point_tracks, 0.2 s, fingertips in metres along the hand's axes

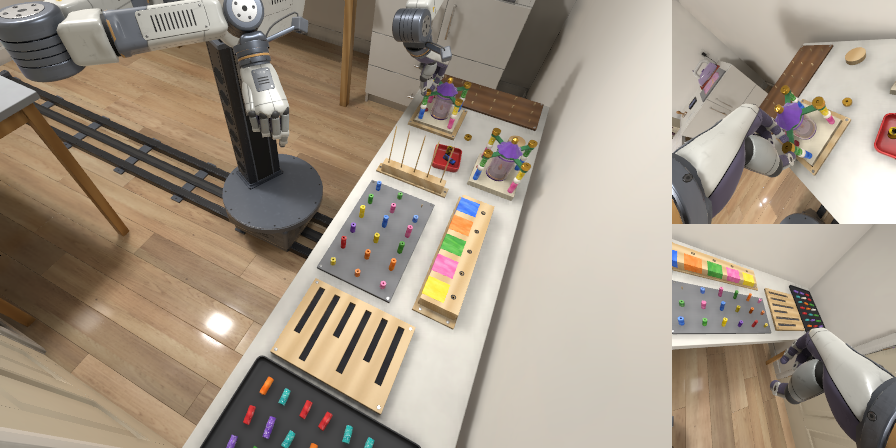R -119 -186 752, -3 58 81, 38 76 -53, 17, tips 15 24 125, 15 69 126, 6 43 74, -10 40 66, -22 39 60. L 261 -380 1019, -3 58 81, -81 46 -36, 6, tips 15 -32 124, 15 -62 125, 7 -44 69, -10 -40 61, -21 -40 55. Base. Camera 1517, 4 -58 -81
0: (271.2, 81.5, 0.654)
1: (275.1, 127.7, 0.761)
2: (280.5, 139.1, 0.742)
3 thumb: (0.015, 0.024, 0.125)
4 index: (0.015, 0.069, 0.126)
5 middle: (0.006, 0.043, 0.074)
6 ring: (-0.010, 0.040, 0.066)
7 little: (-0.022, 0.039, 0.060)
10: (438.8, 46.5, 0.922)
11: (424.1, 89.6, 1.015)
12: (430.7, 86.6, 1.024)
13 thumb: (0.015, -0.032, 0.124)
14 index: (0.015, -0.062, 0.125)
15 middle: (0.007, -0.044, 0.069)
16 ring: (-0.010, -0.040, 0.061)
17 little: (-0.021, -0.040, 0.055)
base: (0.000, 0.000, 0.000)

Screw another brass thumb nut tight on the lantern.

0: (271.3, 81.0, 0.654)
1: (275.1, 127.4, 0.761)
2: (280.6, 138.8, 0.742)
6 ring: (-0.010, 0.041, 0.066)
7 little: (-0.021, 0.039, 0.059)
10: (439.0, 46.3, 0.922)
11: (424.3, 88.3, 1.018)
12: (430.9, 87.5, 1.022)
13 thumb: (0.016, -0.048, 0.119)
14 index: (0.018, -0.047, 0.120)
15 middle: (0.007, -0.044, 0.066)
16 ring: (-0.010, -0.040, 0.059)
17 little: (-0.021, -0.040, 0.054)
